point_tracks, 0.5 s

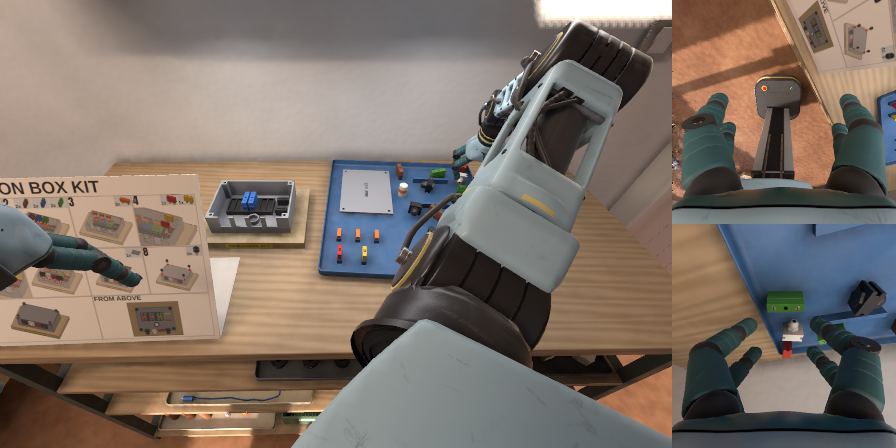R 366 -140 803, 9 43 90, -97 -18 18, 54, tips 19 -35 131, 19 35 131, -19 35 131, -19 -35 131. L -280 93 299, 0 71 71, 51 -61 61, 112, tips 19 66 131, 19 -66 131, -19 -66 131, -19 66 131. Base. Head -59 45. Camera 543, 0 -70 -71
0: (487.2, 141.2, 0.695)
1: (485.0, 173.3, 0.796)
2: (456.4, 169.1, 0.810)
3: (0.019, -0.035, 0.131)
4: (0.019, 0.035, 0.131)
5: (-0.019, 0.035, 0.131)
6: (-0.019, -0.035, 0.131)
10: (-55.0, 234.4, 0.214)
11: (118.6, 269.4, 0.338)
12: (-25.7, 375.6, 0.259)
13: (0.019, 0.066, 0.131)
14: (0.019, -0.066, 0.131)
15: (-0.019, -0.066, 0.131)
16: (-0.019, 0.066, 0.131)
base: (0.000, 0.000, 0.000)
head: (-1.031, 0.786)

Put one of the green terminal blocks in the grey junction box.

0: (483.8, 148.2, 0.708)
1: (482.5, 179.0, 0.809)
2: (454.0, 174.7, 0.823)
3: (0.019, -0.036, 0.131)
5: (-0.019, 0.035, 0.130)
10: (-54.1, 234.1, 0.214)
11: (119.1, 269.2, 0.339)
12: (-25.1, 375.4, 0.259)
